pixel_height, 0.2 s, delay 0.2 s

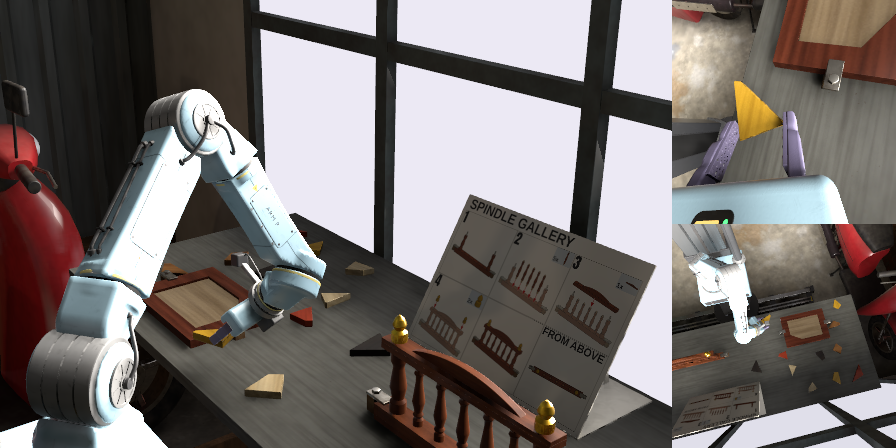R -186 768 1466, -61 70 38, 53 0 85, 51. Base. Camera 842, 0 36 93, 100 1 0

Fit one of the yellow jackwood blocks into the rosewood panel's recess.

R234308079501569500494 B500500500
